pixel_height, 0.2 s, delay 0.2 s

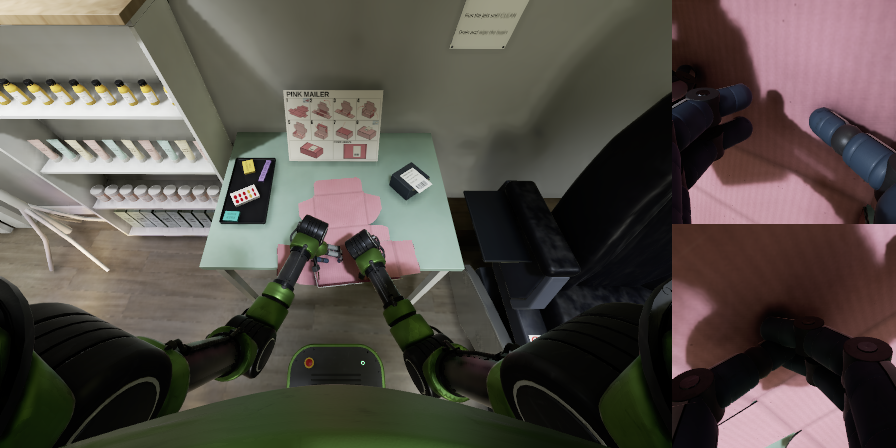R 94 917 389, -19 91 36, -91 -30 28, 0, tips 0 0 141, 12 -5 140, -12 2 145. L -17 906 374, 50 87 2, -87 50 -3, 36, tips 0 25 144, 12 -28 146, -12 -28 146. Base. Head 0 60. Camera 936, 0 87 50, 100 0 0

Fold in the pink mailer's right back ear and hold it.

R363251043500495506546t500466504i500534507m500529503 L330259023499500500527t500527502i500499500m500500500 B500500500
